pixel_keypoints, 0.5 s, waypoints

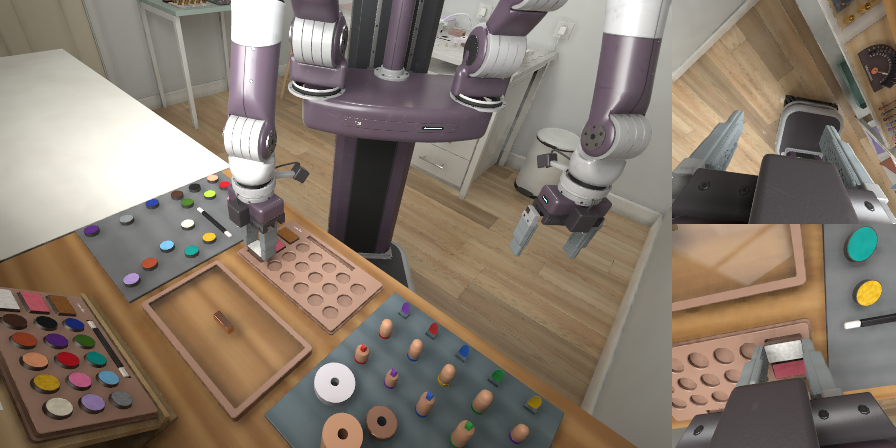R -144 38 694, -8 75 66, -73 -50 48, 43. L 380 43 672, -8 75 65, -100 -4 -7, 94. Base. Camera 1265, 8 -75 -65

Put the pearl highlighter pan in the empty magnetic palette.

R420461514433546515415524508 L739455500676532500735536500 B500500500
